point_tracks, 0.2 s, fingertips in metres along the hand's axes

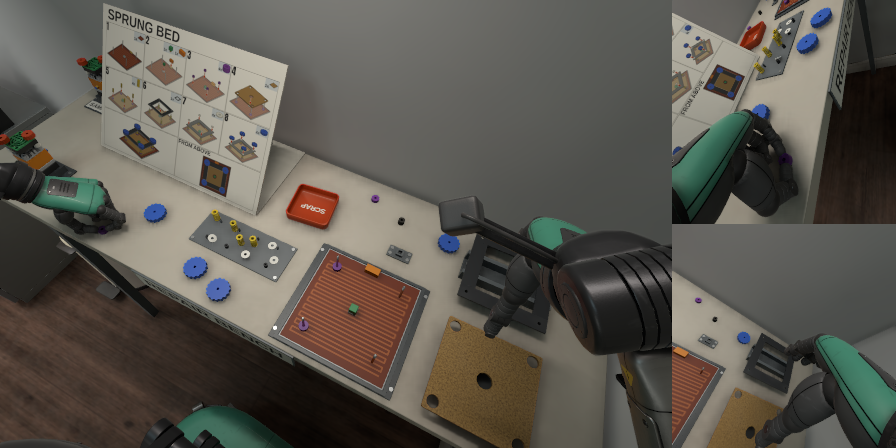R 196 68 402, -4 56 83, 52 -70 50, 96, tips 15 -12 123, 21 106 124, 4 106 125, -13 107 122, -28 104 102. L -455 13 698, -4 55 83, -97 17 -16, 4, tips 18 -33 106, 18 -59 108, 7 -44 67, -10 -40 60, -21 -39 54. Base. Camera 603, 4 -56 -83
0: (570.1, 224.1, 0.303)
1: (492.3, 325.6, 0.374)
2: (521.0, 245.7, 0.431)
3 thumb: (0.015, -0.012, 0.123)
4 index: (0.021, 0.106, 0.124)
5 middle: (0.004, 0.106, 0.125)
6 ring: (-0.013, 0.107, 0.122)
7 little: (-0.028, 0.104, 0.102)
10: (69.2, 191.2, 0.599)
11: (98.0, 230.5, 0.696)
12: (110.9, 228.4, 0.700)
13 thumb: (0.018, -0.033, 0.106)
14 index: (0.018, -0.059, 0.108)
15 middle: (0.007, -0.044, 0.067)
16 ring: (-0.010, -0.040, 0.060)
17 little: (-0.021, -0.039, 0.054)
base: (0.000, 0.000, 0.000)

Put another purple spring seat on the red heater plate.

0: (570.4, 224.2, 0.303)
1: (492.5, 325.6, 0.374)
2: (521.2, 245.8, 0.431)
10: (63.1, 181.8, 0.576)
11: (94.9, 223.5, 0.674)
12: (106.2, 221.8, 0.677)
13 thumb: (0.018, -0.034, 0.105)
14 index: (0.019, -0.055, 0.106)
15 middle: (0.007, -0.044, 0.065)
16 ring: (-0.010, -0.040, 0.059)
17 little: (-0.021, -0.040, 0.053)
